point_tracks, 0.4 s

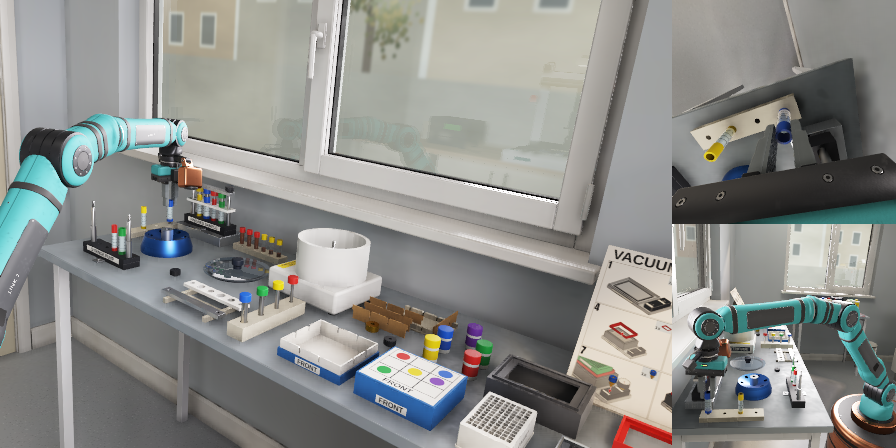R -536 -71 1763, -10 96 26, 66 -13 74, 19. Camera 533, 10 -96 -26
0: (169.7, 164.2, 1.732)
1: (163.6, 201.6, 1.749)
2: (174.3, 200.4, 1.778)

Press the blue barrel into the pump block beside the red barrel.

0: (166.1, 138.5, 1.685)
1: (162.6, 177.0, 1.709)
2: (168.2, 176.5, 1.724)
